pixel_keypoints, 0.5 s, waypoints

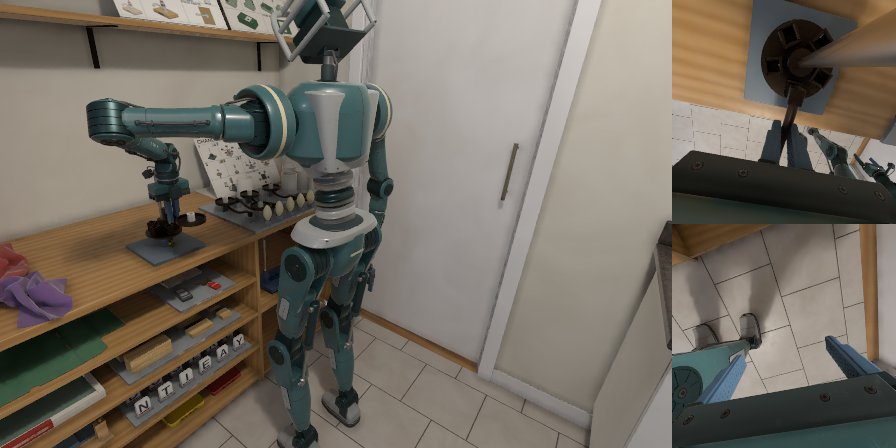R 116 314 1624, -5 91 41, 66 -28 69, 110. L -521 -20 1168, -4 91 40, 61 -30 73, 10. Base. Camera 1421, 5 -91 -41

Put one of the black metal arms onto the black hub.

R527569500 L334438502341489499336492505 B500500500
